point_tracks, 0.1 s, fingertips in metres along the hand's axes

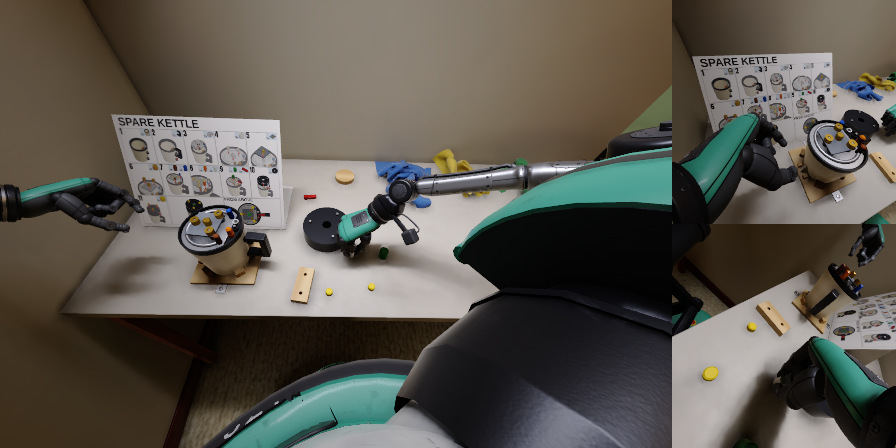R 40 75 627, -3 63 77, -99 11 -13, 1, tips 15 33 124, 17 55 126, 6 44 67, -9 40 59, -21 39 54. L -420 -14 478, 62 52 59, -6 78 -63, 20, tips 15 -22 125, 15 -71 125, 6 -43 74, -10 -40 66, -21 -39 60. Base. Head -32 48. Camera 566, 3 -63 -78
0: (354.4, 222.8, 0.534)
1: (354.0, 250.7, 0.629)
2: (346.2, 251.7, 0.626)
3 thumb: (0.015, 0.033, 0.124)
4 index: (0.017, 0.055, 0.126)
5 middle: (0.006, 0.044, 0.067)
6 ring: (-0.009, 0.040, 0.059)
7 little: (-0.021, 0.039, 0.054)
10: (49.2, 179.0, 0.407)
11: (122.0, 223.8, 0.465)
12: (133.9, 208.9, 0.490)
13 thumb: (0.015, -0.022, 0.125)
14 index: (0.015, -0.071, 0.125)
15 middle: (0.006, -0.043, 0.074)
16 ring: (-0.010, -0.040, 0.066)
17 little: (-0.021, -0.039, 0.060)
base: (0.000, 0.000, 0.000)
head: (-0.558, 0.838)

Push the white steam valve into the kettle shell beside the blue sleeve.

0: (349.5, 215.0, 0.514)
1: (349.7, 245.1, 0.608)
2: (342.1, 246.0, 0.605)
3 thumb: (0.017, 0.043, 0.121)
4 index: (0.018, 0.044, 0.122)
5 middle: (0.006, 0.044, 0.065)
6 ring: (-0.009, 0.041, 0.057)
7 little: (-0.021, 0.041, 0.052)
10: (48.9, 178.9, 0.406)
11: (121.9, 223.7, 0.465)
12: (133.7, 208.9, 0.490)
15 middle: (0.006, -0.044, 0.074)
16 ring: (-0.010, -0.040, 0.065)
17 little: (-0.022, -0.039, 0.060)
